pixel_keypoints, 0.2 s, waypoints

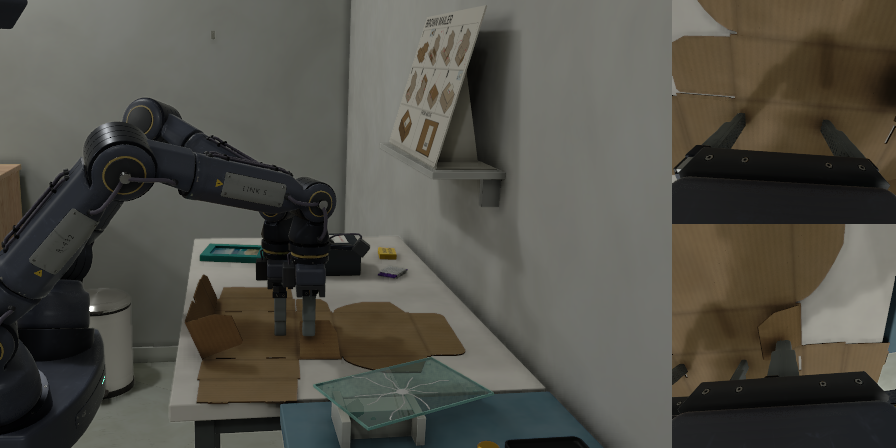R -47 178 1247, -2 97 22, 9 22 -97, 0. L -106 177 1384, -2 97 22, 7 22 -97, 110. Base. Camera 496, 3 -97 -22

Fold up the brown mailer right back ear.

R473567512472663512472670512 L443556502443667500443629504 B500500500
